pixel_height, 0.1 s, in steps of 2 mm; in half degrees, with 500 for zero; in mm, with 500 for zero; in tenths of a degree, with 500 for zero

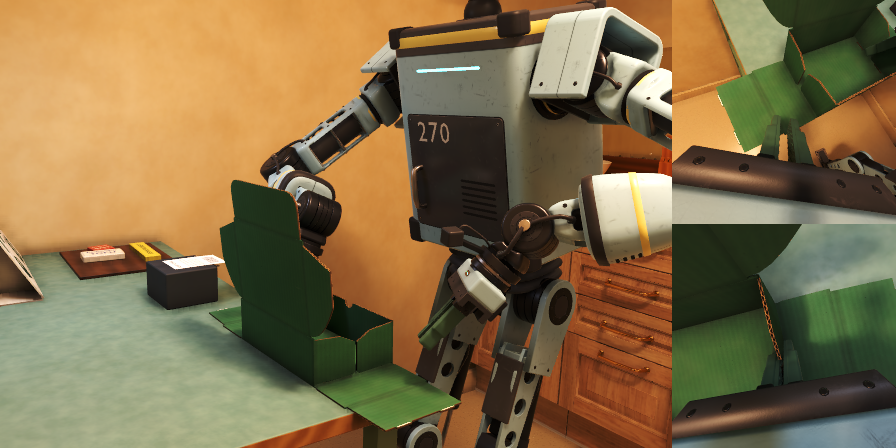R -101 386 1058, -33 91 -24, -57 1 82, 2. L 140 328 846, -64 77 3, 5 0 100, 11. Base. Camera 1205, 0 19 98, 100 -2 0

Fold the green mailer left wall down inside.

R275327403500501500498 L439344433508484509500
